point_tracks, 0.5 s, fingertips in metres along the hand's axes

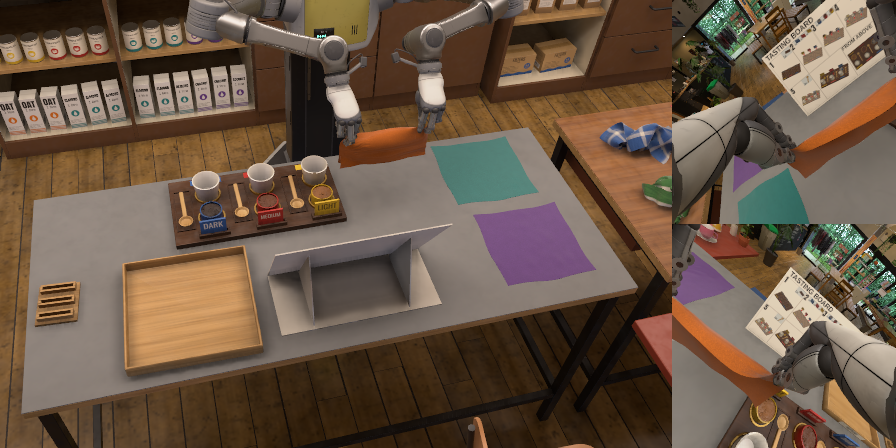R 34 -229 1792, -4 67 74, 33 71 -63, 0, tips 17 42 135, 27 55 136, 7 55 136, -11 47 60. L 239 -265 1833, -3 67 74, -18 -73 66, 0, tips 17 -41 136, 26 -54 136, 8 -56 136, -11 -46 60. Base. Camera 2231, 3 -67 -74
0: (350.1, 101.2, 1.703)
1: (346.3, 135.0, 1.798)
2: (348.8, 139.7, 1.786)
3 thumb: (0.017, 0.042, 0.135)
4 index: (0.027, 0.055, 0.136)
5 middle: (0.007, 0.055, 0.136)
6 ring: (-0.011, 0.047, 0.060)
10: (428.1, 90.0, 1.745)
11: (421.3, 123.7, 1.840)
12: (423.3, 128.3, 1.827)
13 thumb: (0.017, -0.041, 0.136)
14 index: (0.026, -0.054, 0.136)
15 middle: (0.008, -0.056, 0.136)
16 ring: (-0.011, -0.046, 0.060)
base: (0.000, 0.000, 0.000)

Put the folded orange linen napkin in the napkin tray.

0: (350.0, 101.1, 1.703)
1: (346.3, 135.0, 1.798)
2: (348.8, 139.7, 1.786)
3 thumb: (0.019, 0.063, 0.127)
4 index: (0.023, 0.044, 0.132)
5 middle: (0.006, 0.047, 0.131)
10: (427.9, 90.0, 1.745)
11: (421.3, 123.7, 1.840)
12: (423.2, 128.3, 1.827)
13 thumb: (0.020, -0.065, 0.127)
14 index: (0.023, -0.044, 0.132)
15 middle: (0.006, -0.048, 0.131)
base: (0.040, -0.101, 0.002)
